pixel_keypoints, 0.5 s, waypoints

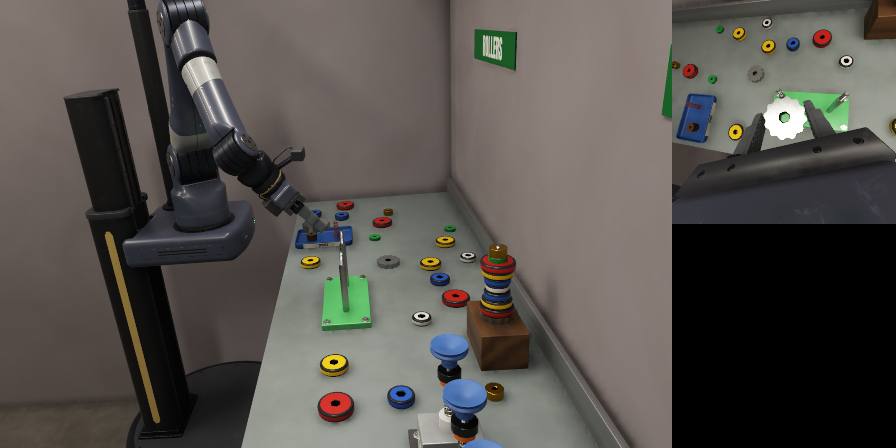R -44 -6 1122, 67 59 46, 34 31 -89, 57. Base. Camera 580, -9 -93 -36

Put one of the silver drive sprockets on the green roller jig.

R463441523496485518507500525 B500500500
